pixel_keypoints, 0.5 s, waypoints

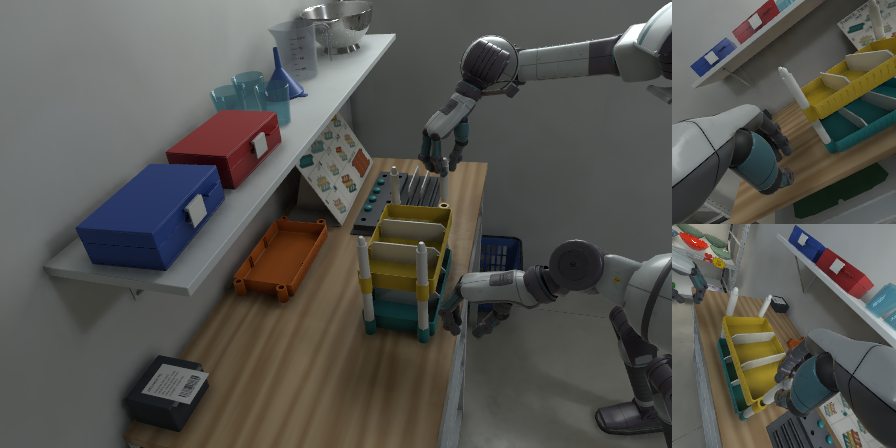R 264 -139 1235, 11 83 56, -92 29 -25, 10, tips 21 42 153, 34 71 154, 9 74 154. L 252 195 977, -16 78 61, 95 29 -13, 21, tips 21 -38 153, 33 -78 154, 9 -79 155. Base. Camera 883, -12 -82 -55

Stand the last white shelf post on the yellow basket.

R608354509611420508604424510t502523492i498489496m499488494 L651584500641656500619645501t500500500i500500500m500500500 B500500500
